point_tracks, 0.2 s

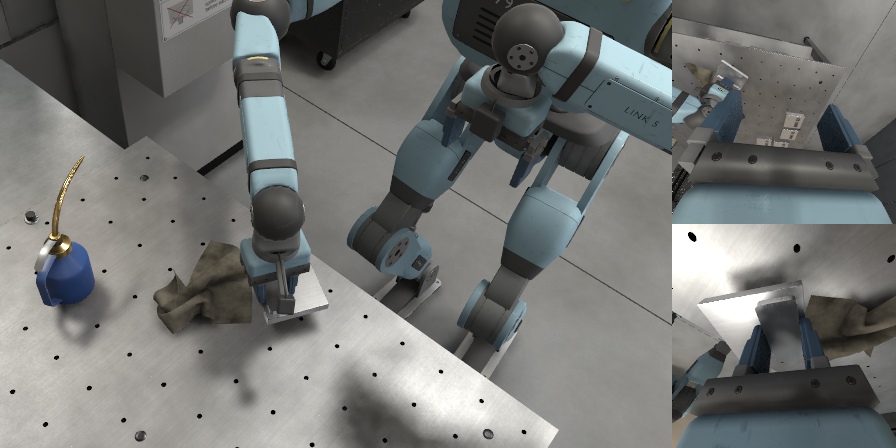R -99 97 1120, -10 64 76, -93 22 -31, 38. L 195 -93 918, -10 65 76, 77 53 -35, 94. Camera 1864, 10 -65 -76
0: (275.2, 236.5, 1.029)
1: (289.9, 279.8, 1.129)
2: (255.0, 288.8, 1.111)
10: (512.5, 77.2, 0.827)
11: (524.0, 173.6, 0.898)
12: (449.2, 130.3, 0.937)

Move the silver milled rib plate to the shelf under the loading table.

0: (275.7, 235.4, 1.028)
1: (287.2, 279.7, 1.126)
2: (258.7, 287.1, 1.112)
10: (513.1, 76.5, 0.827)
11: (524.5, 173.1, 0.898)
12: (449.7, 129.7, 0.938)
